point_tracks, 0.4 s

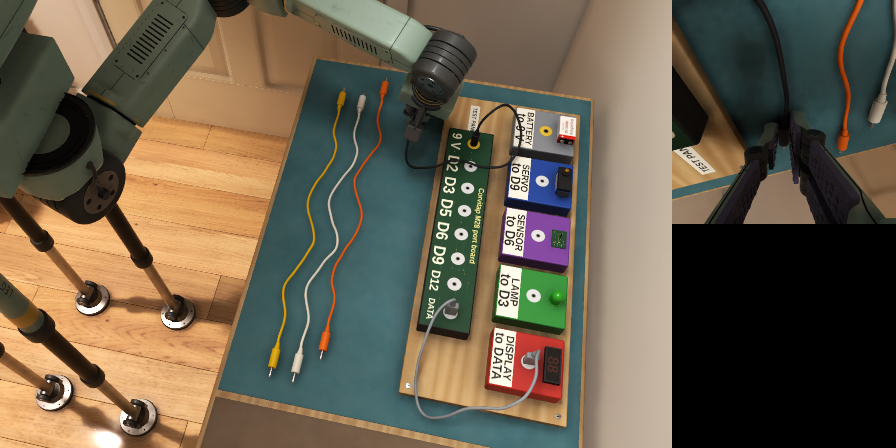R 145 -193 1146, -1 9 100, -92 -40 3, 11. Base. Camera 1786, -1 -48 -88
0: (429.4, 90.4, 1.027)
1: (427.6, 114.4, 1.146)
2: (410.7, 107.2, 1.147)
base: (0.000, 0.000, 0.000)

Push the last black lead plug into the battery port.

0: (432.3, 67.5, 0.987)
1: (430.8, 95.4, 1.105)
2: (419.3, 91.8, 1.107)
